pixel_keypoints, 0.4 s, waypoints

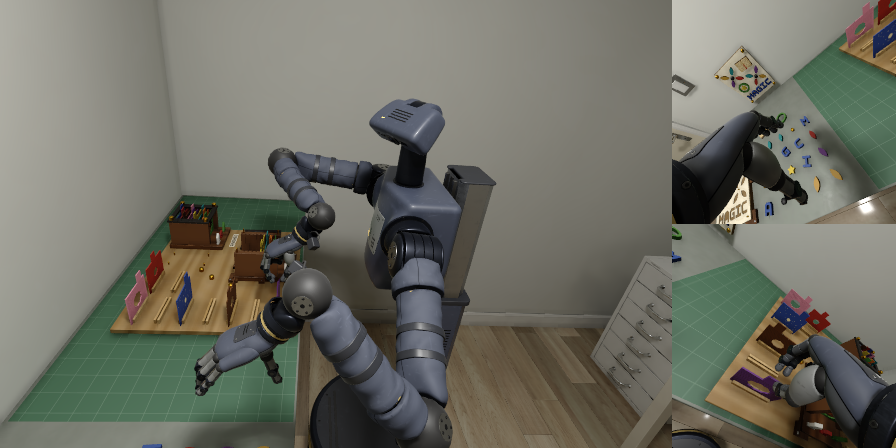R -163 150 1047, -12 88 46, -99 -8 -10, 15, tips 15 32 124, 24 62 125, 6 62 125, -10 40 66, -21 40 59. L -160 262 637, -7 88 46, 100 4 7, 96, tips 15 12 123, 21 -106 124, 4 -106 125, -13 -107 122, -28 -104 102. Base. Camera 784, 7 -88 -46

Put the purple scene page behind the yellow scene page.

R443526504446581504436580504t501503500i500498500m500499500r500500499l500500499 L403647500 B500500500
